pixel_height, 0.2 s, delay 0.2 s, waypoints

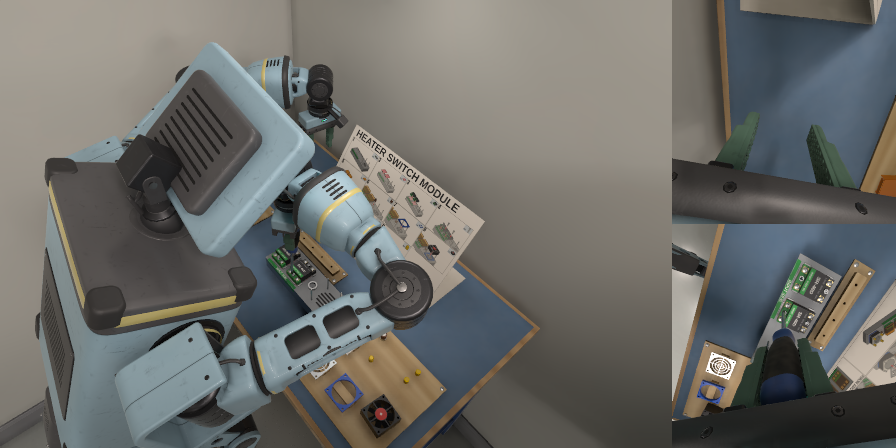R -68 771 606, 0 100 1, 20 -1 98, 29. L -16 846 1014, 1 100 0, -85 1 -52, 51. Base. Camera 973, 3 76 64, 100 -4 0

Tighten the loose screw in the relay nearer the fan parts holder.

R291240196500560501471 L319145126500500500500 B500501500
